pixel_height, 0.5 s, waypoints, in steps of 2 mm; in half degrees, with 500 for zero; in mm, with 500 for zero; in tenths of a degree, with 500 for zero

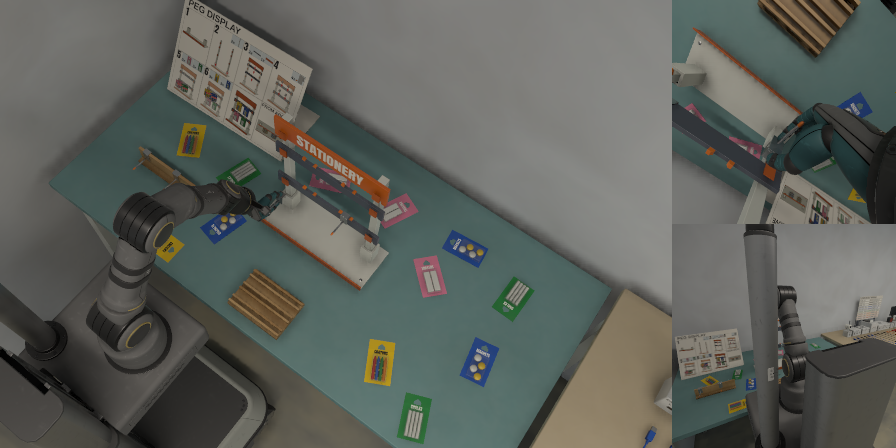R -88 1523 793, 68 36 64, -24 93 -26, 12, tips 12 21 104, 13 56 105, 5 36 55. Base. Camera 2453, 3 90 43, 100 -4 0

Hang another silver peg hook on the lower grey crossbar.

R302197473502500493488t502507499i501494498m500501499 B500500500
